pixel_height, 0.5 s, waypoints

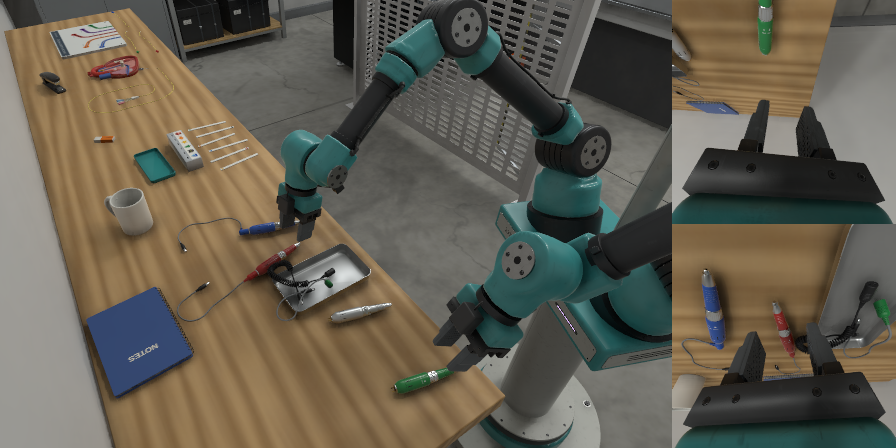R -104 707 762, -17 97 -16, 69 0 -72, 52. L 171 614 379, -48 86 -15, 31 1 -95, 35. Camera 783, -1 67 74, 100 1 0

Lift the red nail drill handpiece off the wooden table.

R294226075501497499500 L452350169
